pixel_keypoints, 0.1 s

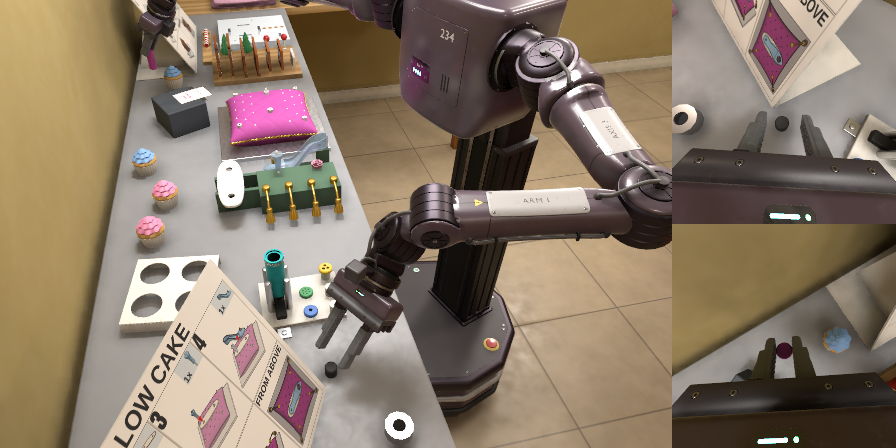R -522 -485 1413, -49 56 67, 25 -65 72, 20. L -2 202 809, -49 86 14, -69 -48 54, 42. Base. Camera 740, -1 -75 -66

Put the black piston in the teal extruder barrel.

R324183499310240501315234497 L535592500 B500500500
